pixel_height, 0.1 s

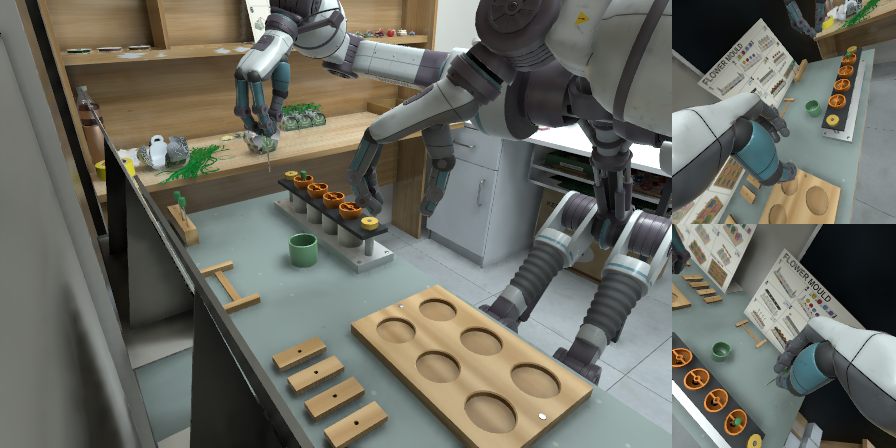R -136 190 805, -3 100 2, -63 0 -78, 0, tips 21 47 153, 33 65 154, 9 69 154. L 86 232 529, -1 100 0, 98 1 -21, 49, tips 21 -23 153, 34 -93 154, 9 -93 154. Camera 408, -1 45 89, 100 2 0

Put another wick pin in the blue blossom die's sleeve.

R294126215501492498500t500507498i499497499m500496498 L400200176500500500499t500500500i500500500m500500500
